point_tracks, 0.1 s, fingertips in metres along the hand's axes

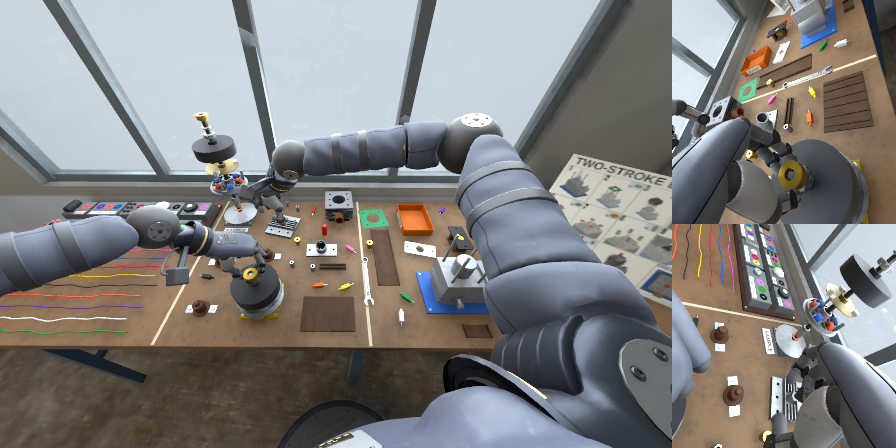R -179 -19 604, 0 71 70, -81 -42 42, 22, tips 17 21 107, 17 73 108, 6 43 74, -10 40 66, -21 39 60. L -207 116 541, -1 70 71, -87 34 -34, 20, tips 14 -27 124, 26 -65 126, 5 -59 124, -10 -43 56, -21 -42 51. Base. Head -24 45. Camera 1386, 0 -71 -71
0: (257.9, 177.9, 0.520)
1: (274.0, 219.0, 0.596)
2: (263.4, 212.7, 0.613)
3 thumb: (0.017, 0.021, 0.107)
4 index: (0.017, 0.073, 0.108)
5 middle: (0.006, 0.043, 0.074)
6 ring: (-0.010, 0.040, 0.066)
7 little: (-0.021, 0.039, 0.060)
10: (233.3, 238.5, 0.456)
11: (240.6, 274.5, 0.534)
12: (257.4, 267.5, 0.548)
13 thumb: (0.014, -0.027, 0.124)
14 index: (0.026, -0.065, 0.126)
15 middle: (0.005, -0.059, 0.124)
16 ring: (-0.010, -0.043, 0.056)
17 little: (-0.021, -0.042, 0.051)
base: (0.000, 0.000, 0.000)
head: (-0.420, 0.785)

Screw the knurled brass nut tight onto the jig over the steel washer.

0: (258.3, 177.9, 0.518)
1: (274.3, 219.1, 0.594)
2: (263.6, 212.7, 0.611)
3 thumb: (0.017, 0.021, 0.106)
10: (234.1, 239.7, 0.452)
11: (245.6, 274.1, 0.534)
12: (254.0, 270.7, 0.541)
13 thumb: (0.011, -0.058, 0.111)
14 index: (0.021, -0.042, 0.117)
15 middle: (0.006, -0.051, 0.120)
16 ring: (-0.011, -0.042, 0.056)
